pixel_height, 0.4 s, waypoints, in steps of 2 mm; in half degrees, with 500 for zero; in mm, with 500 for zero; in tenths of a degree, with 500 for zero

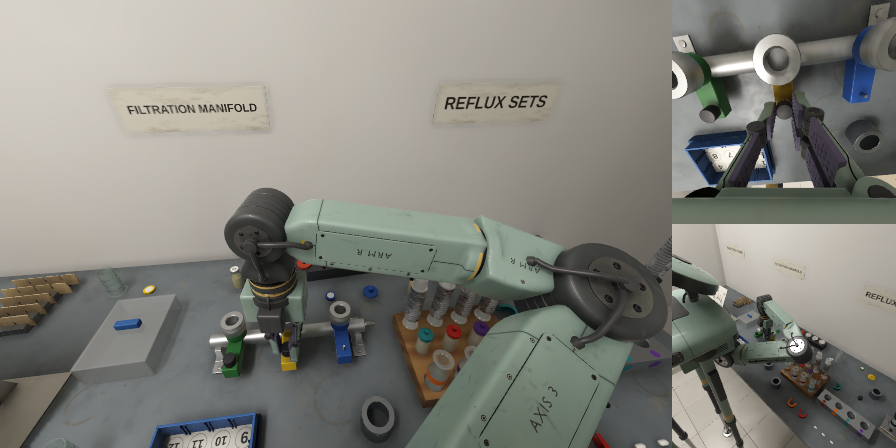R -86 415 253, 0 100 0, 100 0 -1, 18. Base. Camera 1354, 0 55 83, 100 0 0

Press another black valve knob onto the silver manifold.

R286351457500500500482 B500500500
